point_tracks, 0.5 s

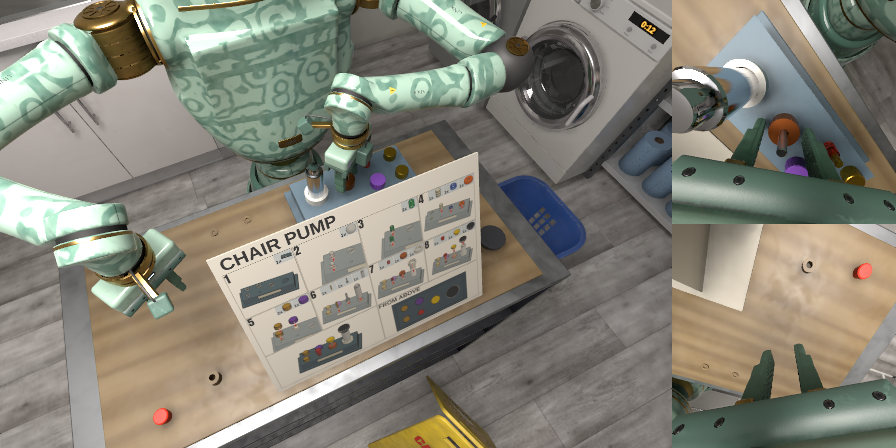R -271 113 604, 3 48 87, -54 74 -39, 27. L 23 -99 792, -1 51 86, 47 -76 45, 46. Base. Camera 729, -3 -48 -87
0: (131.6, 264.0, 0.499)
1: (179.1, 281.0, 0.614)
2: (158.6, 304.4, 0.595)
10: (348.2, 137.1, 0.688)
11: (352.7, 166.1, 0.807)
12: (338.6, 187.8, 0.777)
base: (0.000, 0.000, 0.000)

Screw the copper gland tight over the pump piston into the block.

0: (131.4, 264.1, 0.499)
1: (179.1, 281.0, 0.614)
2: (158.5, 304.5, 0.595)
10: (347.9, 137.3, 0.688)
11: (336.1, 167.2, 0.805)
12: (355.2, 187.1, 0.779)
